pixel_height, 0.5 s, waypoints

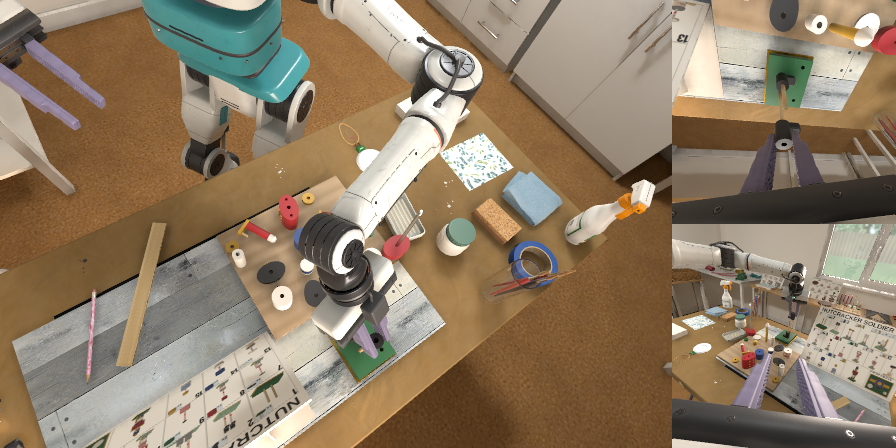R -337 464 393, 80 40 -45, -49 1 -87, 40. L 137 617 78, 38 87 -31, 63 0 77, 24. Base. Camera 801, 10 90 43, 99 -11 0

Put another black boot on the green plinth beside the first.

R082108336 L369344131500500500476 B500500500
